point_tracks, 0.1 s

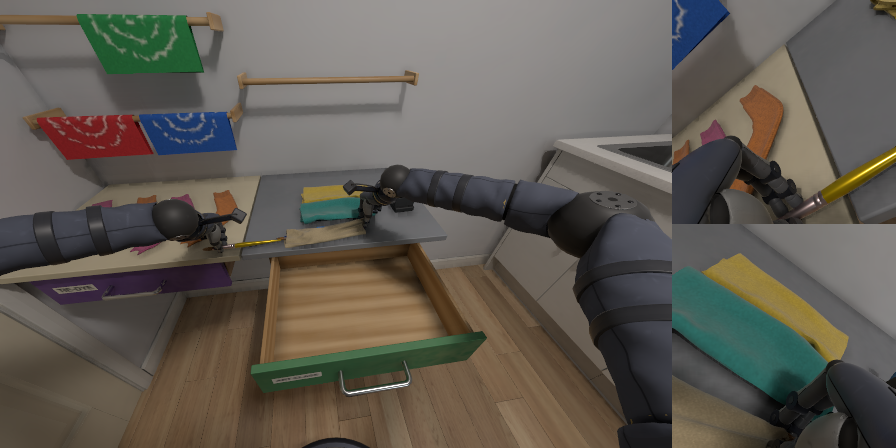R 89 -8 702, -8 78 62, -15 -62 77, 0, tips 15 38 125, 25 50 125, 6 47 125, -10 41 60, -21 40 54. L -315 58 608, -7 71 70, 28 69 -67, 5, tips 15 -36 126, 24 -56 126, 6 -56 126, -10 -43 56, -22 -42 51. Base. Head 0 39. Camera 1256, 0 -78 -63
0: (370.2, 186.6, 0.627)
1: (364.1, 222.3, 0.694)
2: (362.5, 218.4, 0.709)
3: (0.015, 0.038, 0.125)
4: (0.025, 0.050, 0.125)
5: (0.006, 0.047, 0.125)
6: (-0.010, 0.041, 0.060)
7: (-0.021, 0.040, 0.054)
10: (204.0, 211.1, 0.524)
11: (218.7, 247.7, 0.599)
12: (219.4, 240.8, 0.616)
13: (0.015, -0.036, 0.126)
14: (0.024, -0.056, 0.126)
15: (0.006, -0.056, 0.126)
16: (-0.010, -0.043, 0.056)
17: (-0.022, -0.042, 0.051)
base: (0.000, 0.000, 0.000)
head: (-0.001, 0.681)

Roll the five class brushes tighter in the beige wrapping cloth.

0: (370.2, 186.6, 0.628)
1: (364.1, 222.3, 0.694)
2: (362.5, 218.4, 0.709)
3: (0.015, 0.045, 0.124)
4: (0.023, 0.045, 0.124)
5: (0.006, 0.045, 0.124)
10: (204.7, 211.4, 0.526)
11: (219.7, 247.2, 0.603)
12: (220.2, 241.7, 0.617)
13: (0.017, -0.053, 0.120)
14: (0.022, -0.047, 0.123)
15: (0.006, -0.049, 0.123)
